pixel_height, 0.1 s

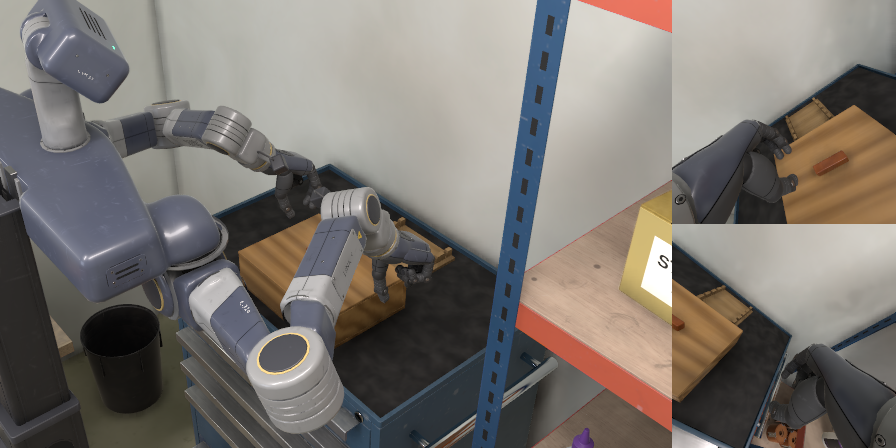R 100 878 1045, 0 100 0, 76 0 65, 23, tips 15 20 124, 15 73 126, 7 43 74, -10 40 66, -21 39 59. L -66 901 1309, 10 99 0, -75 8 -65, 30, tips 15 -24 124, 24 -69 126, 6 -69 125, -10 -40 66, -21 -39 60. Base. Camera 1090, 0 58 81, 100 0 0

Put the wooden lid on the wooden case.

R396286213500500500499t500500500i500500500m500500500r500500500l500500500 L283189207500500500501t500501500i500499500m500500500r500499500l501500499 B500500500
